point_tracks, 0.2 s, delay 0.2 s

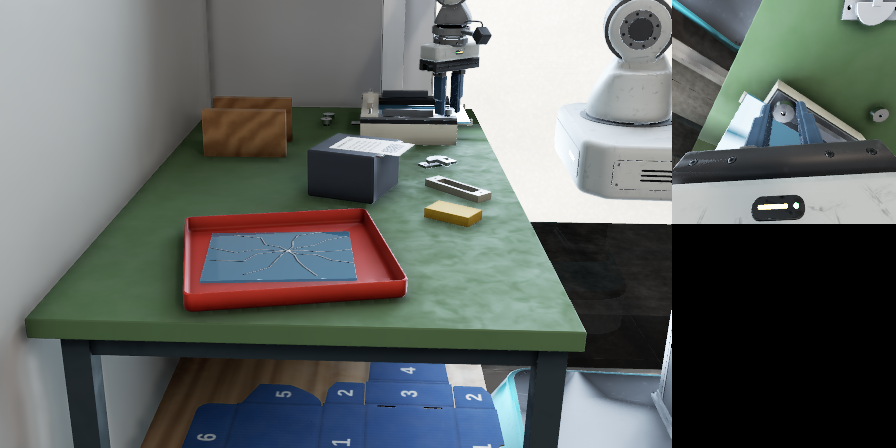R 213 -223 1569, 0 94 35, -80 21 -56, 28. Base. Camera 402, 0 -94 -34
0: (449.6, 42.4, 1.528)
1: (455.8, 104.7, 1.582)
2: (437.4, 107.9, 1.556)
base: (0.000, 0.000, 0.000)

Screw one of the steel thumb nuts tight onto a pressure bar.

0: (449.4, 42.3, 1.528)
1: (444.6, 103.6, 1.592)
2: (448.7, 108.9, 1.547)
